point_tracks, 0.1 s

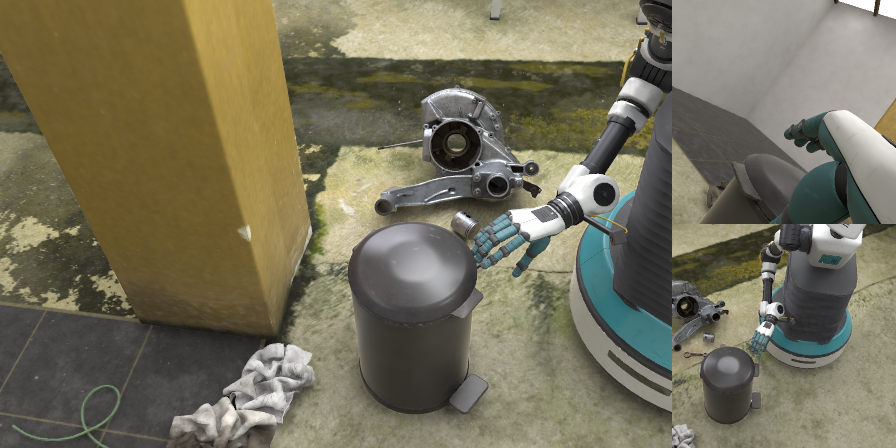R 304 78 1299, -58 75 33, -68 -21 -70, 96, tips 15 -12 123, 21 106 124, 4 106 125, -13 107 122, -28 104 102. Camera 1441, -9 -67 -74
0: (544.7, 216.5, 1.259)
1: (516.4, 270.9, 1.340)
2: (484.0, 260.2, 1.258)
3: (0.015, -0.012, 0.123)
4: (0.021, 0.106, 0.124)
5: (0.004, 0.106, 0.125)
6: (-0.013, 0.107, 0.122)
7: (-0.028, 0.104, 0.102)

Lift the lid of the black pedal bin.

0: (544.6, 217.2, 1.261)
1: (516.4, 271.4, 1.341)
2: (483.9, 260.9, 1.260)
